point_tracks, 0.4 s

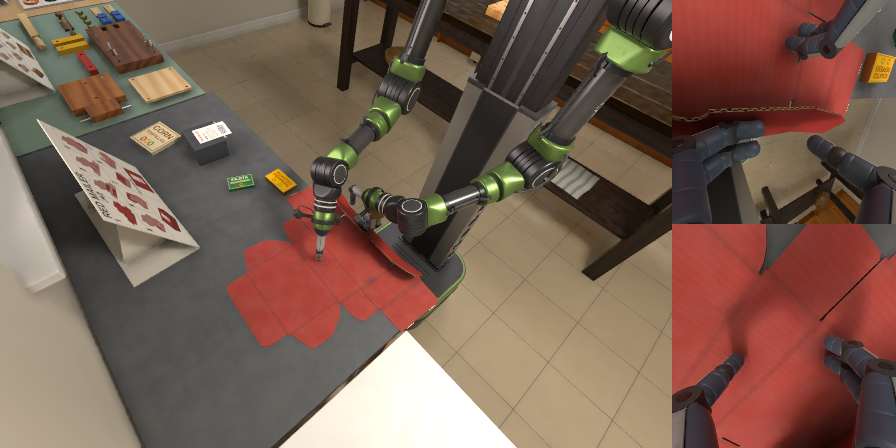R -44 53 1012, -9 59 81, 9 -80 59, 88, tips 0 -53 145, 12 51 147, -12 52 146. L 63 -38 1046, -41 18 89, -52 -85 -7, 42, tips 0 31 130, 12 -26 130, -12 -30 131. Base. Camera 864, 8 -59 -80
0: (322.7, 216.6, 0.915)
1: (318.1, 256.1, 0.980)
2: (322.3, 226.2, 1.044)
3: (0.000, -0.053, 0.145)
4: (0.012, 0.051, 0.147)
5: (-0.012, 0.052, 0.146)
10: (375.4, 201.8, 0.939)
11: (350.1, 202.2, 1.044)
12: (360.5, 219.4, 1.049)
13: (0.000, 0.031, 0.130)
14: (0.012, -0.026, 0.130)
15: (-0.012, -0.030, 0.131)
base: (0.000, 0.000, 0.000)

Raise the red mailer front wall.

0: (322.9, 218.2, 0.927)
1: (318.6, 257.1, 0.991)
2: (322.7, 228.0, 1.055)
3: (0.000, -0.052, 0.145)
5: (-0.012, 0.051, 0.147)
10: (396.3, 199.3, 0.933)
11: (368.4, 195.3, 1.036)
12: (378.0, 215.0, 1.045)
14: (0.012, -0.037, 0.133)
